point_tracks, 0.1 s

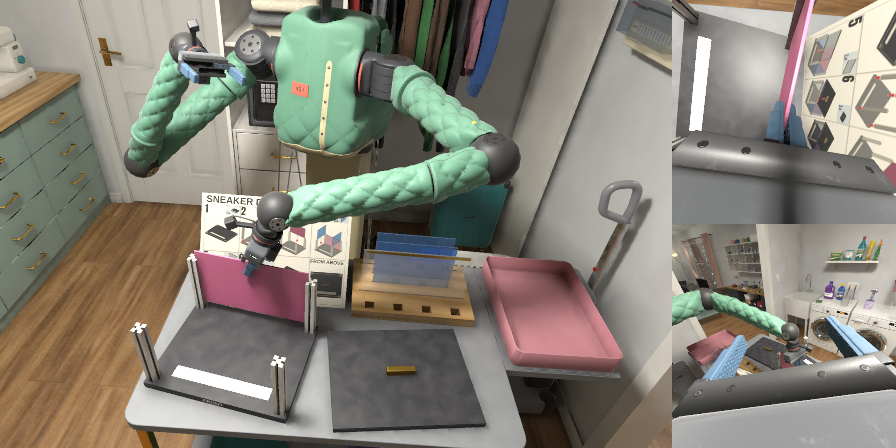R -281 -348 1062, 57 57 -59, -78 15 -61, 110. L -214 114 1098, -41 68 61, 23 -57 79, 4. Base. Camera 1767, 5 -80 -59
0: (198.4, 60.3, 1.134)
1: (242.5, 79.0, 1.102)
2: (191.4, 76.2, 1.023)
10: (263.5, 236.9, 1.025)
11: (250.4, 265.8, 1.107)
12: (246.7, 272.0, 1.089)
base: (0.000, 0.000, 0.000)

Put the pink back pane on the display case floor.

0: (198.3, 59.9, 1.133)
1: (242.3, 78.7, 1.101)
2: (191.3, 75.8, 1.022)
10: (263.8, 243.5, 1.036)
11: (250.6, 272.1, 1.118)
12: (247.6, 277.4, 1.102)
